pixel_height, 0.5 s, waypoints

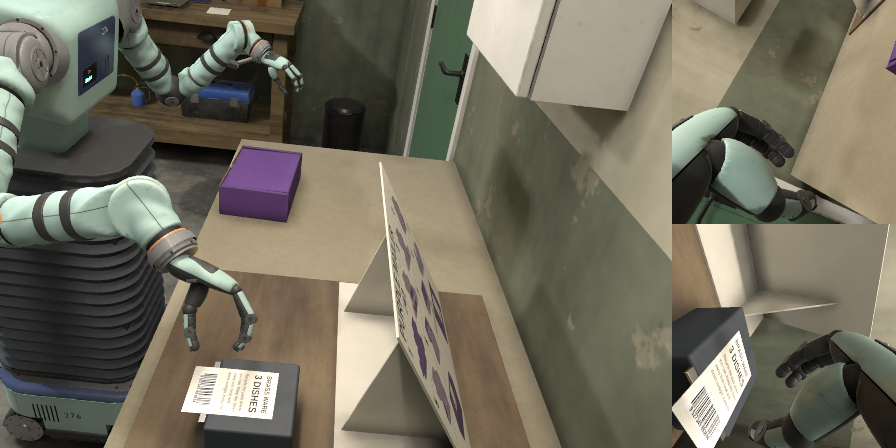R -101 505 506, 11 77 -63, 99 -16 -2, 45, tips 12 11 104, 18 68 105, 3 68 105. L -76 487 1474, 48 87 -3, -73 42 54, 35, tips 13 -15 105, 17 -63 105, 4 -64 106. Base. Camera 657, 5 53 85, 99 -10 0

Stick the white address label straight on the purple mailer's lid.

R214353152498501499501t500499500i500500500m500500500 L290089171t500500499i500500500m500500500 B500500500
